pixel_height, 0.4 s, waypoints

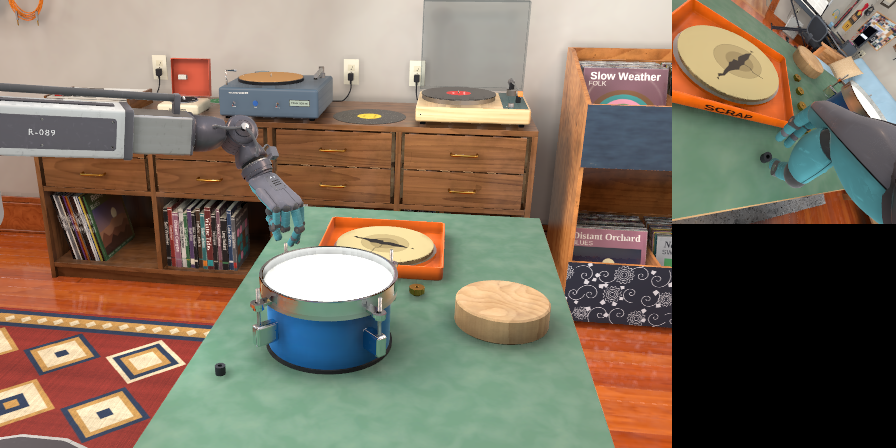R -103 538 1372, -1 100 0, 80 1 -60, 26, tips 15 27 122, 24 68 123, 6 68 123, -9 31 78, -19 32 70. Base. Camera 592, 0 35 94, 100 0 0

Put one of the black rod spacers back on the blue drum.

R285252017500500500501t500500500i499500500m500500500r500500500l501500500 B500500500
